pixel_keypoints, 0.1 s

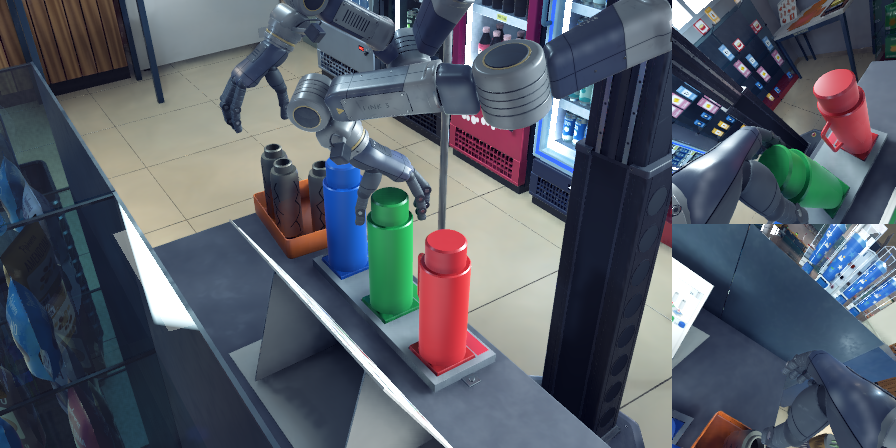R -139 -195 1286, 5 83 55, -90 28 -33, 79, tips 15 0 124, 21 93 125, 4 93 125, -12 94 121, -27 92 108. L 91 -16 1158, 6 83 55, -99 11 -6, 88, tips 15 5 124, 21 -98 125, 4 -98 126, -13 -98 121, -28 -98 106. Base. Camera 844, -6 -83 -55

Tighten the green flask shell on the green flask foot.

R416249500448334499400351500t500500500i500499500m500500500r500501501l499503499 L552389499527499486579470513t500500500i500501500m500500500r500500500l500500500 B500500500
